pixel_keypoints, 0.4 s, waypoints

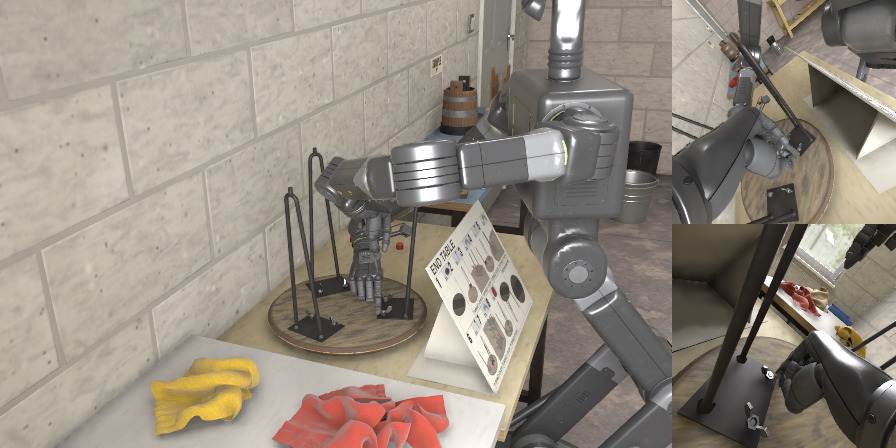R 95 198 1586, 10 99 5, -8 6 -99, 0, tips 21 44 80, 17 48 125, 6 44 74, -10 40 66, -22 38 60. L 95 54 1434, 15 91 38, -47 41 -78, 7, tips 15 -31 124, 16 -63 125, 6 -43 74, -10 -40 66, -21 -40 60. Base. Camera 818, -4 -93 -37

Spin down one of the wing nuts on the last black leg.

R538542516544615516543618517t500501500i499501500m500500501r500500500l500500500 L536458500541541500546533500t500501500i500500500m500500500r500500500l500500500 B500500500
